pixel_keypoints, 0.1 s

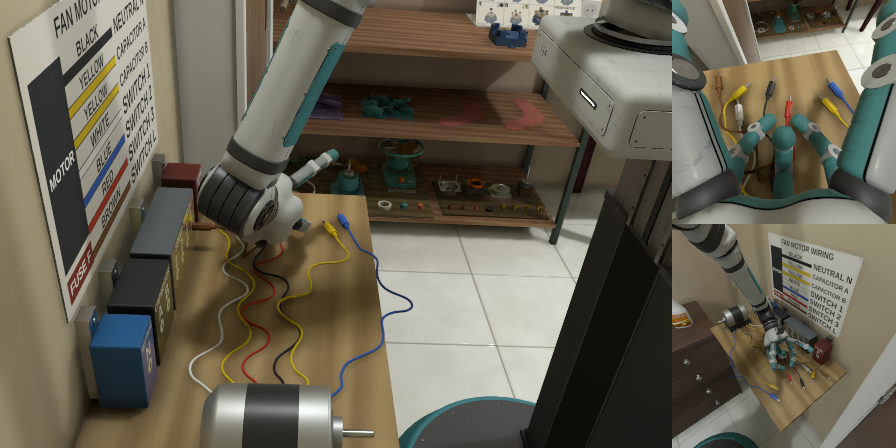R -87 -18 969, 10 4 99, 45 89 -8, 89, tips 0 -119 127, 112 -36 129, 11 15 147, 12 -17 93, -17 -6 147. Base. Camera 556, 7 -84 -53

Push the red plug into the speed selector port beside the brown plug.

R422475508432436508459532503t500500500i500500500m500500500r500500500l500500500 B500500500
